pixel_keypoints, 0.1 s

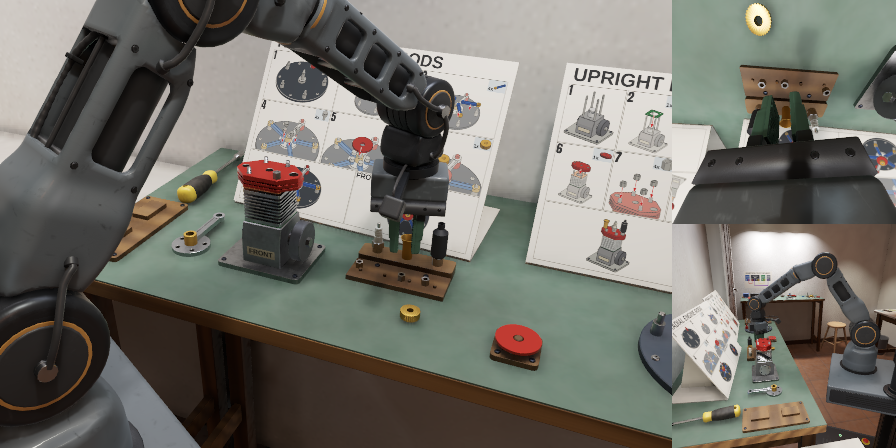R 93 20 833, -1 88 48, -99 -7 10, 17. Base. Camera 488, 2 -88 -48

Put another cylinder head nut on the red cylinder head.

R574404503581528503554525503 B500500500
